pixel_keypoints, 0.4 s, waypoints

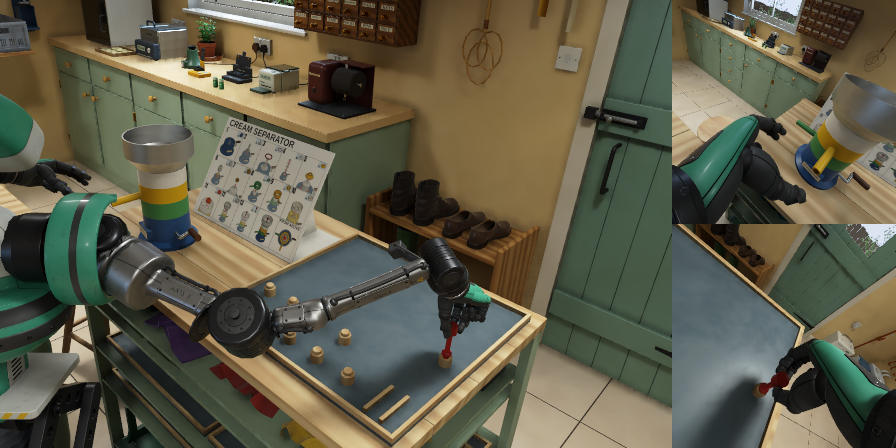R 221 198 1053, -4 89 45, 68 -30 66, 16, tips 15 32 124, 24 64 125, 6 61 125, -9 40 61, -21 40 55. L -632 -91 1364, 78 50 38, 14 45 -88, 86, tips 15 4 124, 24 -97 125, 6 -97 126, -10 -41 66, -22 -39 60. Base. Camera 738, 5 -89 -45

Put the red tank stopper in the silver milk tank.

R624564493612648499618641489t501513496i499493498m499493497r500500497l500500498 L196404500238457498249430502t500501500m500500500r500500500l500500500 B500500500
